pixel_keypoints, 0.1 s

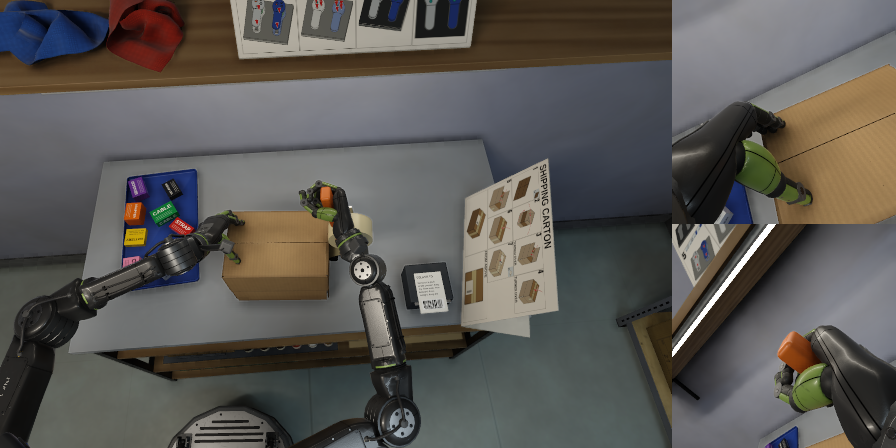R -74 -69 957, -92 -34 18, 38 -90 23, 0, tips 18 45 116, 20 38 95, 5 37 67, -11 32 63, -20 30 68. L -250 42 1110, 33 37 87, 1 92 -40, 89, tips 17 5 125, 20 -98 126, 4 -99 125, -12 -105 121, -28 -102 103. Base. Camera 1237, 1 -44 -90

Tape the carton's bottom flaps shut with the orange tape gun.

R516473485463451483466439484t504525485i499490495m500502497r500502496l502501500 L375499511400559507404496511t498503499i500497499m499498501r499502501l500500500 B500500500
